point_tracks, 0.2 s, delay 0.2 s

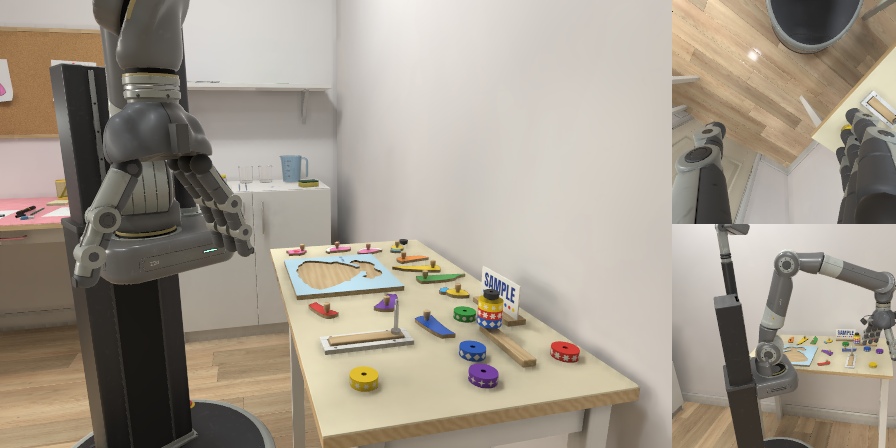R -205 32 548, 1 97 23, 71 -17 69, 152, tips 0 -92 176, 30 90 178, 0 90 178, -30 90 178. Base. Camera 396, -1 -97 -23
0: (157.3, 150.1, 0.520)
1: (90.5, 265.9, 0.488)
2: (228.3, 236.3, 0.607)
3: (0.000, -0.092, 0.176)
4: (0.030, 0.090, 0.178)
5: (0.000, 0.090, 0.178)
6: (-0.030, 0.090, 0.178)
base: (0.000, 0.000, 0.000)

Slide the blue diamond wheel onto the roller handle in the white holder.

0: (157.2, 150.0, 0.520)
1: (90.3, 265.7, 0.488)
2: (228.2, 236.3, 0.607)
base: (0.049, 0.005, 0.232)
